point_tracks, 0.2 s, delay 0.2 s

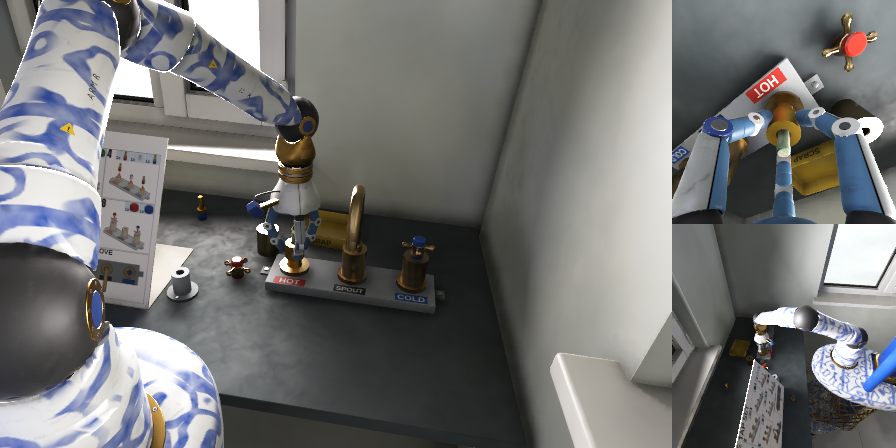R -79 44 869, -6 86 52, -26 -51 82, 30, tips 0 -23 146, 20 11 146, -20 11 147. Base. Camera 564, 6 -85 -52
0: (294.5, 190.4, 0.807)
1: (296.3, 253.5, 0.849)
2: (291.6, 239.2, 0.889)
3: (0.000, -0.023, 0.146)
4: (0.020, 0.011, 0.146)
5: (-0.020, 0.011, 0.147)
base: (0.000, 0.000, 0.000)

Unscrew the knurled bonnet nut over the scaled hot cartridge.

0: (294.8, 189.5, 0.806)
1: (302.0, 247.9, 0.862)
2: (285.9, 242.9, 0.874)
3: (0.000, -0.003, 0.136)
4: (-0.003, -0.004, 0.132)
5: (0.008, -0.004, 0.130)
